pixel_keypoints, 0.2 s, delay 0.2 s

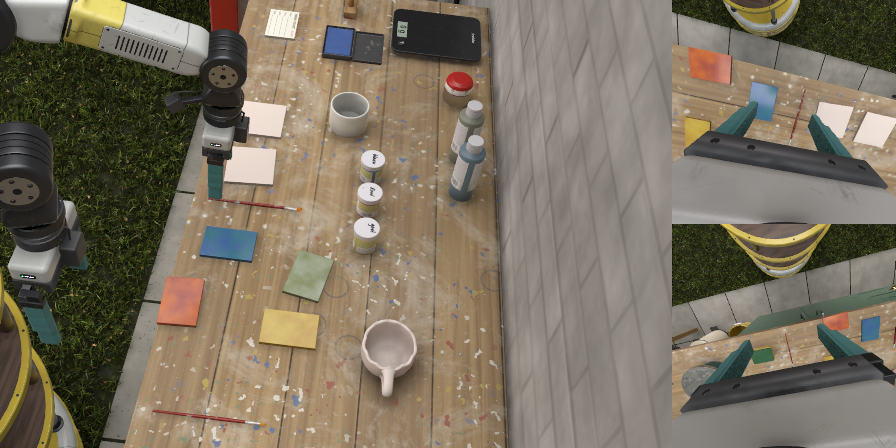R -369 99 1061, -8 62 78, 10 -77 63, 110. L -210 -94 1423, -14 61 78, 9 -77 63, 88. Camera 1211, 7 -62 -78

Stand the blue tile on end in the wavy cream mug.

L411427519411457518401524518
